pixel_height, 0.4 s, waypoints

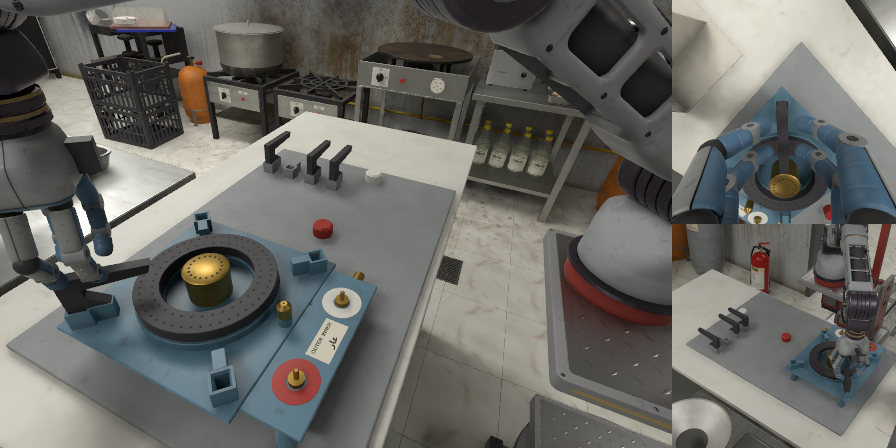R -265 269 282, -1 100 0, -35 0 94, 25, tips 18 -20 146, 18 21 147, -18 21 147, -18 -21 147. Base. Camera 417, 3 59 80, 100 -4 0

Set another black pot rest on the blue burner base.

R129207165500485500499t500500500i500500500m500501500r500500500 B500500500
